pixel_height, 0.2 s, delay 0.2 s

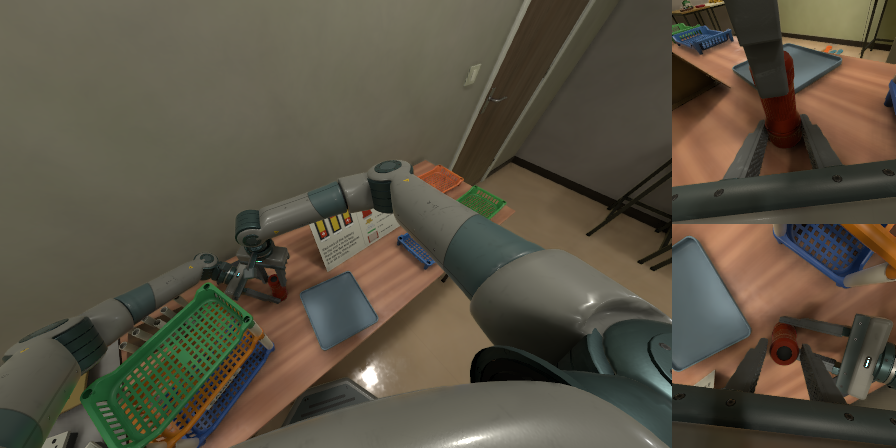R -197 663 340, 0 100 0, -99 0 16, 50. L -199 757 341, 87 47 -13, -15 0 -99, 48. Base. Camera 777, 0 75 66, 100 0 0

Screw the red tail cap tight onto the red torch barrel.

R273279114500389500500 L278292019500500500490 B500500500
